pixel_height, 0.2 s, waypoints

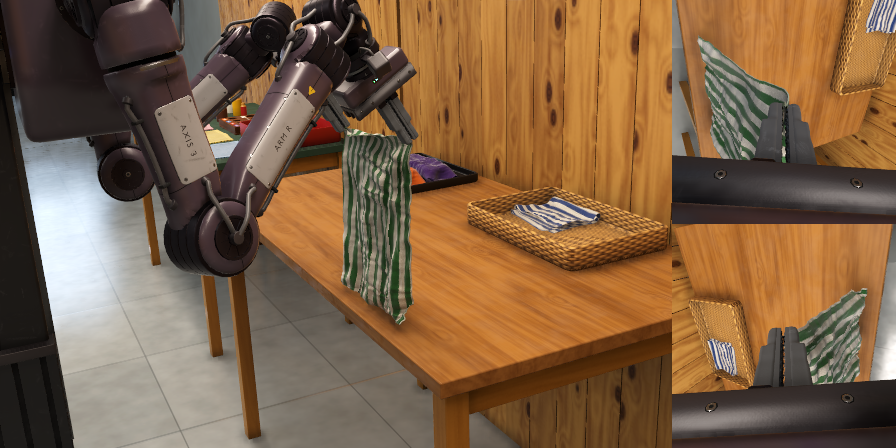R 91 244 1191, 48 85 21, -78 53 -33, 2. L -9 266 1423, 48 85 21, 78 -53 33, 3. Base. Camera 588, -2 30 95, 100 6 0

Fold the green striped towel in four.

R411137335500500500501 L343124318500499500501 B500500500
